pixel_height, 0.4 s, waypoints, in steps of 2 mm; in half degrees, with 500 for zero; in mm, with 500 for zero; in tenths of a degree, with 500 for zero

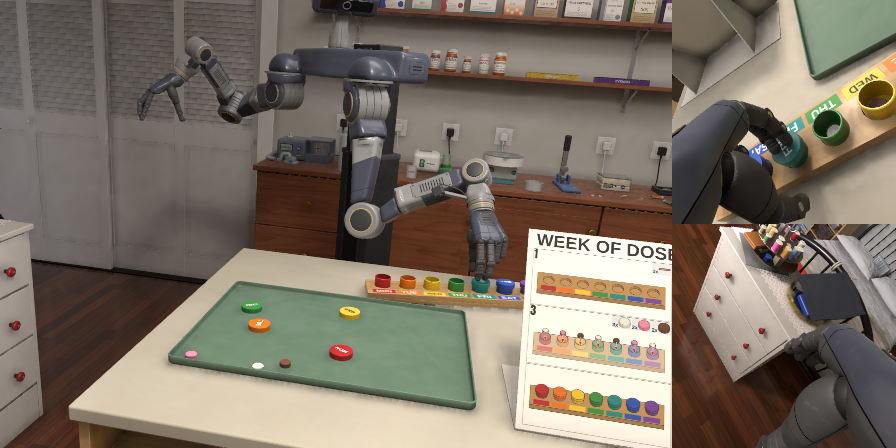R -526 192 1764, 0 100 0, -94 0 -35, 96, tips 15 -12 123, 21 106 124, 4 106 125, -13 107 122, -28 104 102. L 359 434 1225, 2 100 -6, -8 6 100, 50, tips 15 -14 125, 24 -79 125, 6 -78 124, -10 -40 66, -21 -39 60. Base. Camera 1290, 2 27 96, 100 -7 0

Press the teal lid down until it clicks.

R161116550501500500500t500500500i500500500r500500500 L476269429506500502501t500500500i499500501m500498502l501500499 B500500500
